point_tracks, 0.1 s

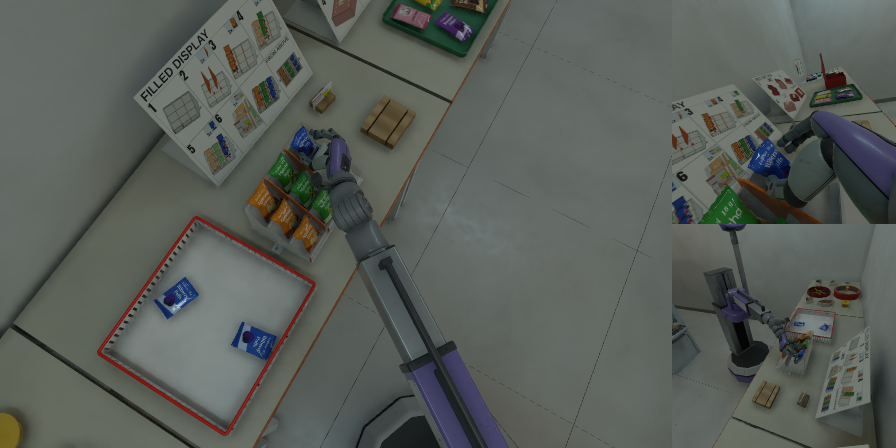R -61 -182 1092, -71 -29 64, 50 -85 16, 42, tips 15 19 121, 24 76 123, 6 77 123, -9 31 78, -18 32 70. Base. Camera 1097, 1 -34 -94
0: (346.4, 154.9, 1.015)
1: (301.8, 155.6, 1.087)
2: (315.6, 133.3, 1.097)
3: (0.015, 0.019, 0.121)
4: (0.024, 0.076, 0.123)
5: (0.006, 0.077, 0.123)
6: (-0.009, 0.031, 0.078)
7: (-0.018, 0.032, 0.070)
base: (0.000, 0.000, 0.000)

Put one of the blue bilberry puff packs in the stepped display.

0: (351.4, 155.0, 1.004)
1: (305.8, 155.9, 1.076)
2: (320.0, 132.9, 1.086)
3: (0.015, 0.018, 0.122)
4: (0.024, 0.077, 0.123)
7: (-0.017, 0.033, 0.071)
base: (0.000, 0.000, -0.001)
